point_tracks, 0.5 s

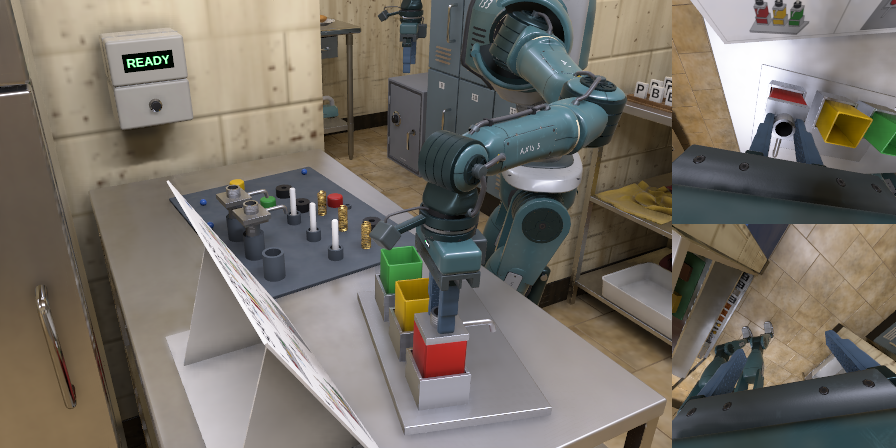R 216 -470 1788, 2 89 45, 24 -44 87, 110. L 135 116 778, 1 90 44, -15 -44 89, 28. Base. Camera 1475, -2 -89 -45
0: (409.8, 20.6, 1.734)
1: (405.5, 68.0, 1.732)
2: (411.4, 58.6, 1.844)
10: (446.6, 230.4, 0.725)
11: (434.8, 303.8, 0.799)
12: (446.3, 325.0, 0.757)
base: (0.000, 0.000, 0.000)

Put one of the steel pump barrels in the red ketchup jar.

0: (409.9, 20.6, 1.735)
1: (405.5, 68.0, 1.732)
2: (411.4, 58.6, 1.845)
10: (446.6, 230.4, 0.725)
11: (433.7, 301.7, 0.803)
12: (447.6, 327.3, 0.752)
